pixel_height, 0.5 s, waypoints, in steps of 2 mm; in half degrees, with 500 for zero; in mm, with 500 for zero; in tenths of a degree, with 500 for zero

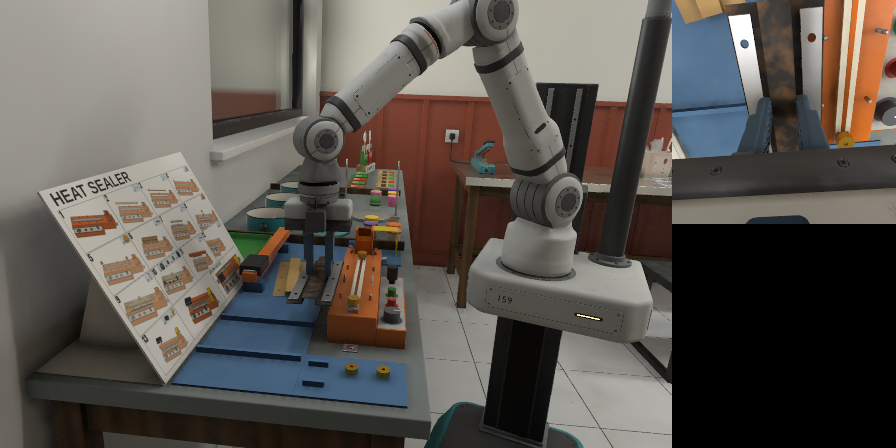R -19 302 790, 3 100 -1, 99 -3 -11, 22. Base. Camera 1201, 1 27 96, 100 -3 0

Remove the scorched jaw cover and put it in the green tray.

R271301430499500496478 B500500500
